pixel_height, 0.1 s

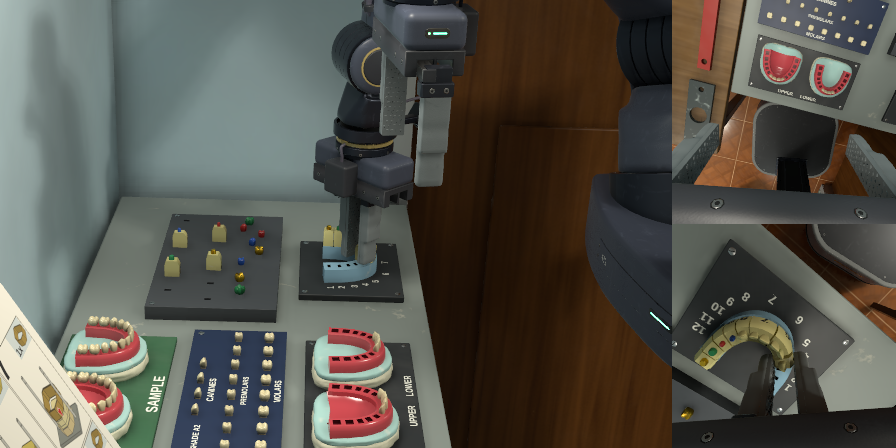R 46 537 1158, -1 100 -1, 70 0 -72, 16. L 72 306 867, 0 100 0, -19 0 98, 110. Base. Camera 580, 2 40 92, 100 -4 0

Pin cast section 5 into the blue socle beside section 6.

R357250041500500500498 L409143275 B500500500
